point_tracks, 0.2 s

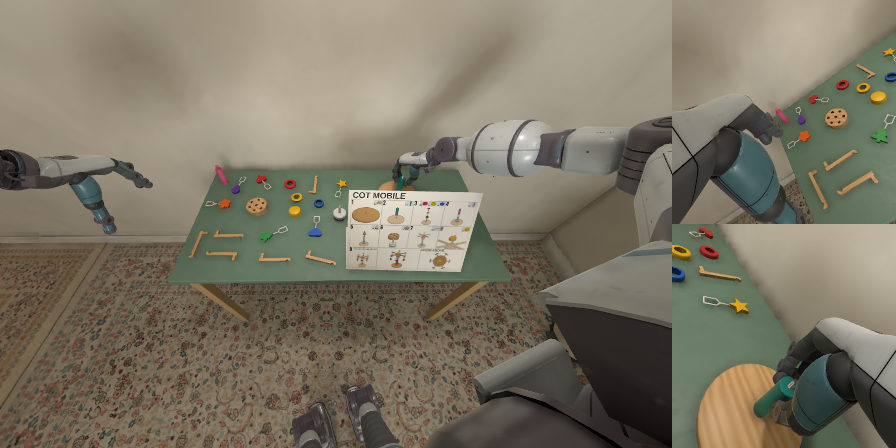R 289 -187 969, -3 57 82, -62 -65 43, 18, tips 21 39 153, 34 80 154, 9 76 154. L -511 -51 548, 0 58 81, -5 81 -58, 119, tips 22 14 152, 30 -130 154, 6 -130 154. Base. Head -20 54. Camera 775, 0 -59 -81
0: (410.3, 157.3, 0.871)
1: (405.1, 182.3, 0.961)
2: (398.5, 177.3, 0.977)
3: (0.021, 0.039, 0.153)
4: (0.034, 0.080, 0.154)
5: (0.009, 0.076, 0.154)
10: (80.9, 162.7, 0.450)
11: (107.7, 225.3, 0.507)
12: (141.7, 182.0, 0.588)
13: (0.022, 0.014, 0.152)
14: (0.030, -0.130, 0.154)
15: (0.006, -0.130, 0.154)
base: (0.000, 0.000, 0.000)
head: (-0.347, 0.944)

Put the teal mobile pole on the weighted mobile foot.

0: (410.2, 157.7, 0.871)
1: (403.6, 181.7, 0.964)
2: (400.0, 178.4, 0.975)
3: (0.024, 0.050, 0.150)
4: (0.032, 0.072, 0.152)
5: (0.009, 0.074, 0.153)
